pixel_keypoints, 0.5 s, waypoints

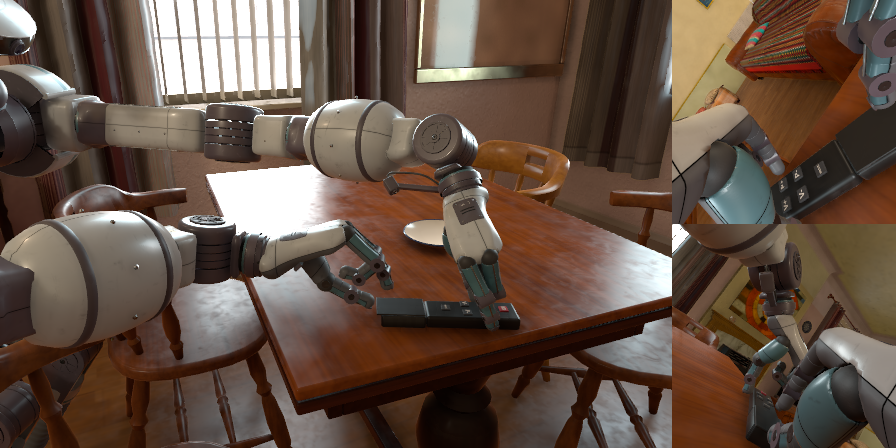R 56 96 720, 73 66 20, 69 -66 -30, 7, tips 21 38 153, 24 77 155, 9 54 93. L 216 120 716, 28 91 31, -3 -31 95, 36, tips 19 -19 153, 21 -96 155, 8 -55 81. Camera 403, 0 -93 -37

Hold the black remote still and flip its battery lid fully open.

R476531510530613507540599509t500500500i499500500m500499499 L601508501602606508609637500t502504500i500494500m500501511
